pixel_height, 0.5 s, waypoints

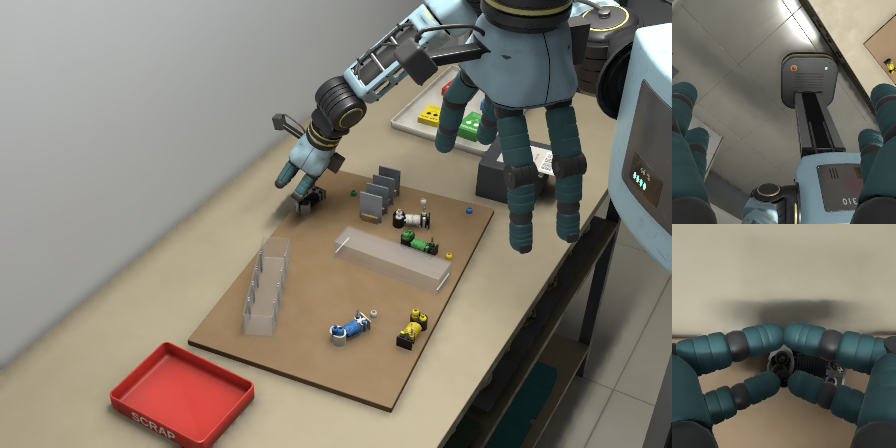R -78 986 1372, -38 91 17, 42 0 91, 0, tips 18 -7 108, 19 7 108, -19 10 108, -19 -11 108. L 126 406 579, 0 100 0, -32 0 95, 112, tips 19 66 131, 19 -66 131, -19 -66 131, -19 66 131. Base. Camera 1040, 0 61 79, 100 0 0

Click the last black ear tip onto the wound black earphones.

R287189049500499500500t500500500i500500500m500499499r500501499 L502178634 B500500500
